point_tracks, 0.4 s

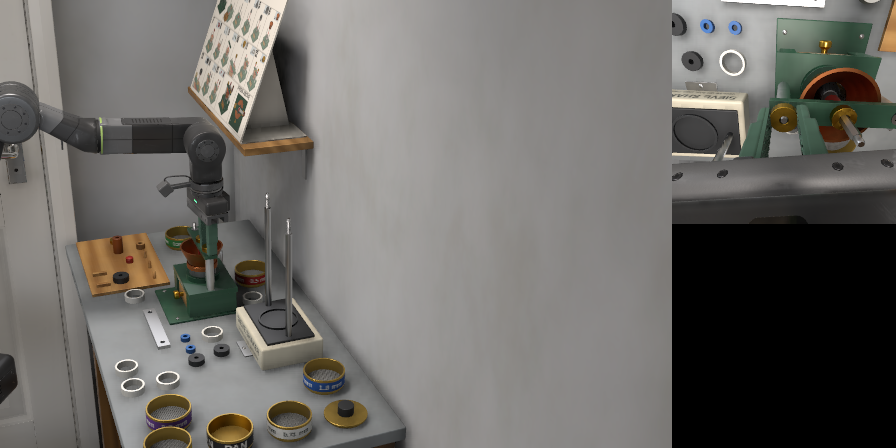R -267 46 1863, -3 91 42, -50 -37 78, 25. Base. Camera 989, 2 -91 -42
0: (205.6, 192.0, 1.813)
1: (211.9, 249.1, 1.846)
2: (203.5, 240.6, 1.881)
base: (0.000, 0.000, 0.000)

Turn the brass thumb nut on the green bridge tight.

0: (205.7, 191.0, 1.813)
1: (212.9, 249.0, 1.841)
2: (202.6, 238.7, 1.884)
